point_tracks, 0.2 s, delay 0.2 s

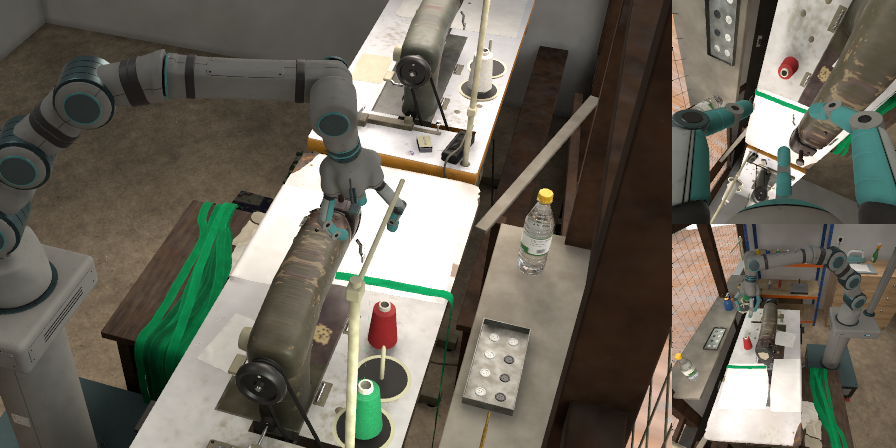R 52 -12 1706, 20 64 74, -89 -21 41, 86, tips 0 -58 179, 43 25 179, -43 25 179. Camera 1454, 1 -75 -66
0: (350.7, 174.1, 1.617)
1: (387.7, 222.5, 1.684)
2: (337.9, 211.2, 1.728)
3: (0.000, -0.058, 0.179)
4: (0.043, 0.025, 0.179)
5: (-0.043, 0.025, 0.179)

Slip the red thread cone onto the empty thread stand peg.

0: (372.3, 216.4, 1.653)
1: (406.5, 259.6, 1.723)
2: (365.0, 249.2, 1.764)
3: (0.000, -0.048, 0.179)
4: (0.041, 0.024, 0.179)
5: (-0.041, 0.024, 0.179)
